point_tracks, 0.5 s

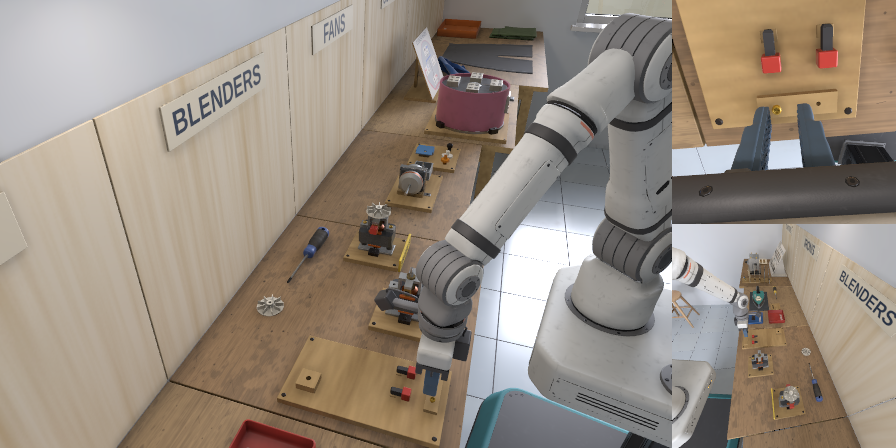R 154 251 776, 1 83 56, 32 -53 79, 21. Camera 695, 0 -84 -55
0: (439.5, 326.2, 0.710)
1: (428.8, 389.6, 0.760)
2: (433.0, 369.7, 0.793)

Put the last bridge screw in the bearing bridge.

0: (438.9, 333.5, 0.711)
1: (428.0, 396.8, 0.761)
2: (432.2, 376.7, 0.793)
